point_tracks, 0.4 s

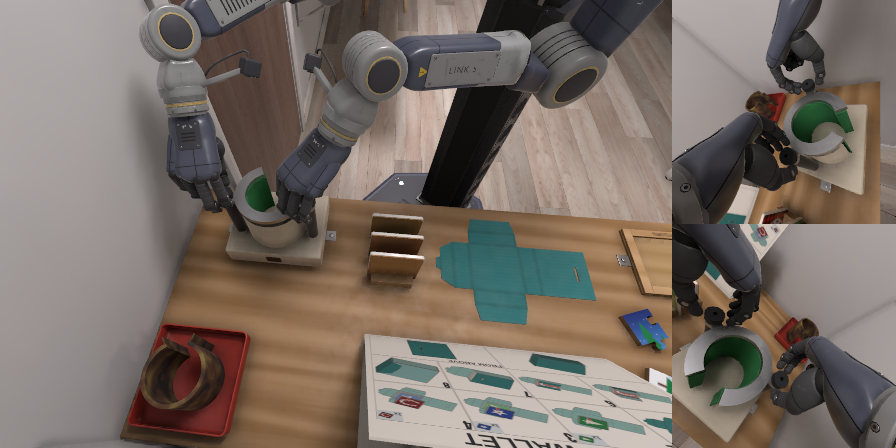R -194 -56 582, 2 50 86, 11 86 -50, 31, tips 15 24 124, 24 70 125, 7 70 125, -10 41 66, -22 39 59. L -49 -44 572, 2 50 86, 81 -52 28, 31, tips 15 -24 124, 21 -70 125, 4 -69 125, -13 -70 121, -28 -72 109. Base. Camera 640, -2 -50 -86
0: (196.1, 140.7, 0.478)
1: (223.3, 178.8, 0.595)
2: (221.7, 202.5, 0.569)
3: (0.015, 0.024, 0.124)
4: (0.024, 0.070, 0.125)
5: (0.007, 0.070, 0.125)
6: (-0.010, 0.041, 0.066)
7: (-0.022, 0.039, 0.059)
10: (297.6, 148.2, 0.468)
11: (318.1, 190.0, 0.579)
12: (293.2, 204.9, 0.565)
13: (0.015, -0.024, 0.124)
14: (0.021, -0.070, 0.125)
15: (0.004, -0.069, 0.125)
16: (-0.013, -0.070, 0.121)
17: (-0.028, -0.072, 0.109)
base: (0.000, 0.000, 0.000)

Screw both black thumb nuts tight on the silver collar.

0: (196.2, 141.5, 0.479)
1: (223.8, 181.1, 0.593)
2: (221.6, 201.2, 0.572)
3: (0.015, 0.026, 0.124)
4: (0.024, 0.065, 0.125)
5: (0.007, 0.066, 0.125)
7: (-0.021, 0.039, 0.060)
10: (297.7, 148.5, 0.469)
11: (316.4, 191.6, 0.578)
12: (295.5, 203.4, 0.567)
13: (0.015, -0.028, 0.124)
14: (0.021, -0.065, 0.125)
15: (0.004, -0.067, 0.125)
16: (-0.013, -0.061, 0.121)
17: (-0.027, -0.064, 0.109)
